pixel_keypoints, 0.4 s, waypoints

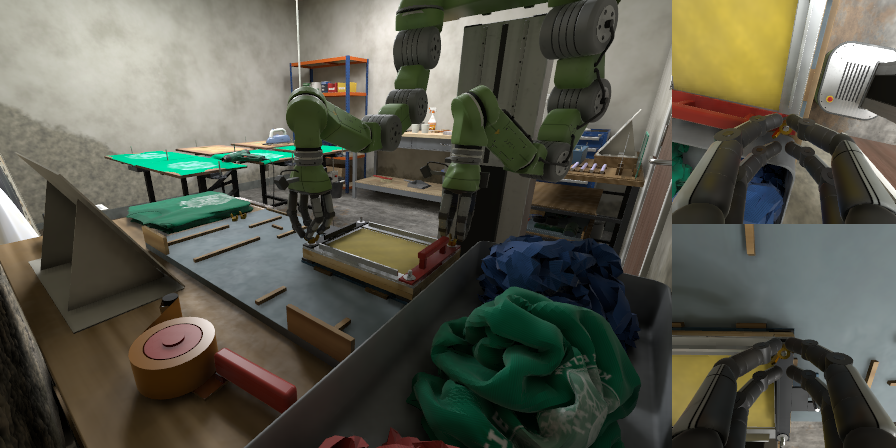R -56 14 735, 0 94 34, -79 -21 58, 3, tips 18 -9 147, 18 9 147, -18 10 147, -18 -10 147. L 258 17 716, -7 96 26, 52 -19 83, 3, tips 18 9 146, 18 -9 147, -18 -10 147, -18 9 147. Base. Camera 356, -1 -94 -33

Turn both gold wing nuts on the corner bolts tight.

R472433503474515493474508512t500500501i500500500m500499499r500500500 L625433504622515494610515512t500501501i500500500m500500500r500501500 B500500500
